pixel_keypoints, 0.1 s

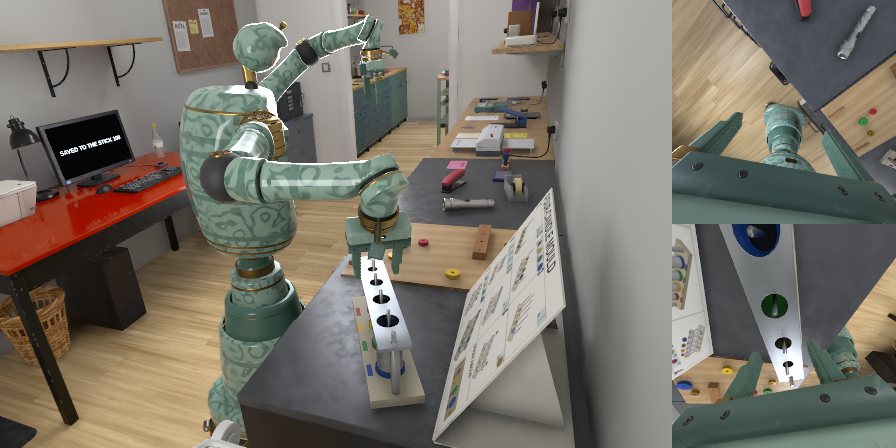R 77 86 862, 3 74 67, -99 12 -8, 63. L 125 -417 1497, 8 92 38, 24 35 -90, 110. Base. Camera 569, -8 -92 -38

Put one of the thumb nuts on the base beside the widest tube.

R539480565554545557518554551 L534255500 B500500500
